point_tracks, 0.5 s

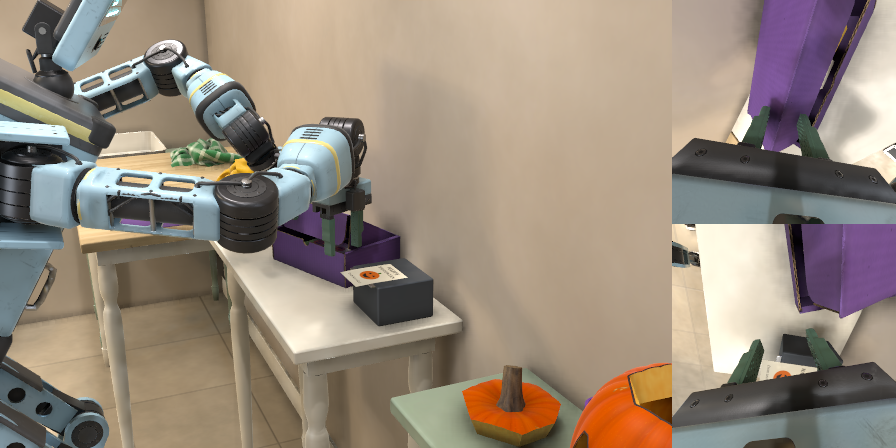R 14 39 1444, 2 95 31, 71 -23 66, 60. L -78 -39 1612, 47 66 58, -57 73 -37, 39. Base. Camera 584, -2 -95 -30
0: (341.1, 182.4, 1.407)
1: (327.1, 248.9, 1.418)
2: (357.0, 238.3, 1.471)
10: (268.4, 164.7, 1.542)
11: (289.8, 214.9, 1.601)
12: (306.3, 194.7, 1.623)
base: (0.000, 0.000, 0.000)

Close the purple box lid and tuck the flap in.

0: (340.8, 182.7, 1.407)
1: (327.1, 249.2, 1.418)
2: (357.1, 238.6, 1.470)
10: (273.3, 172.3, 1.544)
11: (288.8, 224.1, 1.602)
12: (306.1, 205.5, 1.627)
